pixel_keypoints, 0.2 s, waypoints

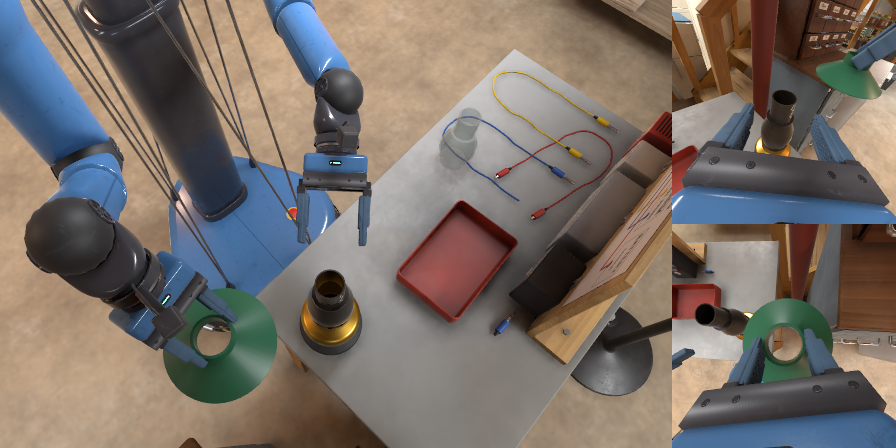R -161 142 622, 42 59 69, -51 78 -35, 55. L -6 19 734, -5 99 -9, -100 -5 2, 80. Base. Camera 967, 0 -40 -92

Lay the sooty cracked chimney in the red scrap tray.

R310594500390629498357699501 L499404500 B500500500
